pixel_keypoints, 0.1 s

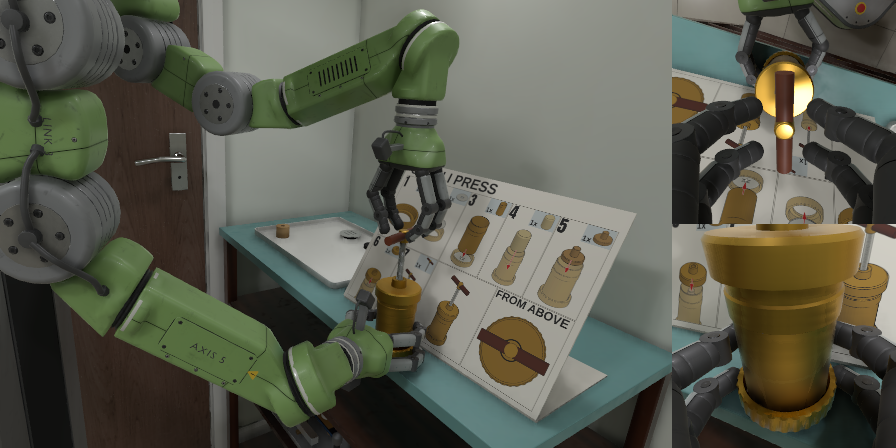R 92 172 751, 53 -4 84, 83 21 -52, 51, tips 18 -32 146, 18 35 146, -18 42 146, -18 -39 146. L 103 4 699, -5 95 29, -75 -23 62, 30, tips 18 23 146, 18 -23 146, -18 -23 146, -18 23 147. Base. Camera 411, 5 -95 -29

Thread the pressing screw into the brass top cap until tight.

R519690499540649494572667504t500533488i499453480m499450482r499548482 L574391503552504505582517501t500500500i500500501m500501501r500500500 B500500500
